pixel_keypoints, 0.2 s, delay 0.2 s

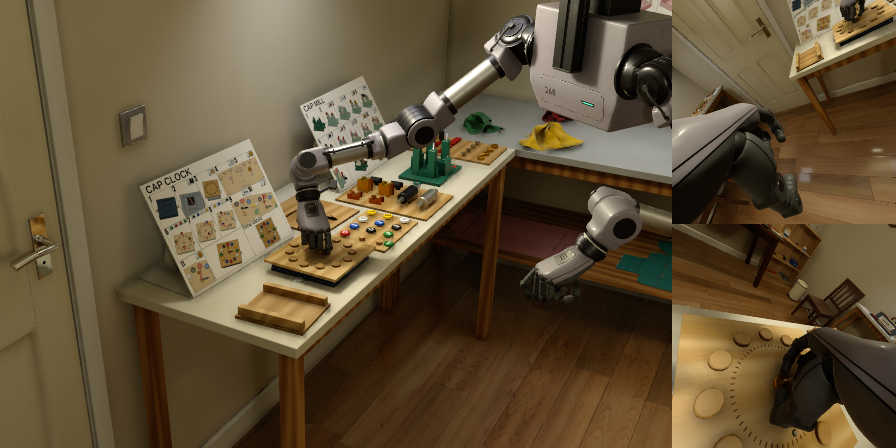R -42 74 2202, 0 91 43, 29 41 -87, 11, tips 16 28 108, 22 63 109, 5 44 74, -11 40 66, -27 37 59. L 434 163 1693, 0 91 42, 100 0 1, 28, tips 16 -17 109, 24 -76 110, 5 -43 74, -11 -40 66, -27 -38 59. Base. Camera 1037, 0 -91 -42

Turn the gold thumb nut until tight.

R483479500483538499485543502t500502499i500495498m500500499r500500499l500500499 L718540500722618500702618500t500499500i501500500m500500500r500500500l500500500 B500500500
